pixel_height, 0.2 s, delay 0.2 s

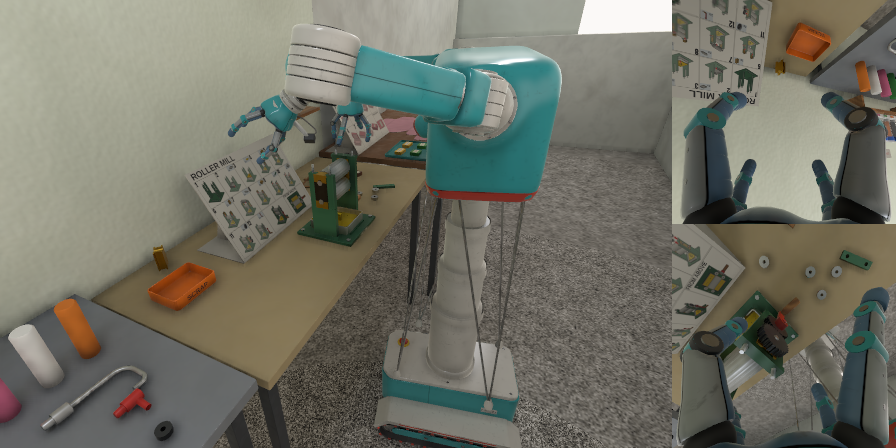R 28 342 1178, -2 100 1, 91 2 -42, 101, tips 0 -58 123, 93 0 111, 0 57 123, -93 0 111. L -211 238 839, -77 63 7, 38 55 -75, 103, tips 0 59 123, 59 0 123, 0 -58 124, -59 0 123. Base. Camera 619, -3 49 87, 100 6 0

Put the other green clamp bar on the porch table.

R343142269500506500501t500500500i504500496m500500500r497500497 L252140381500500500501t500500500i500500500m500500500r500500500 B500500500
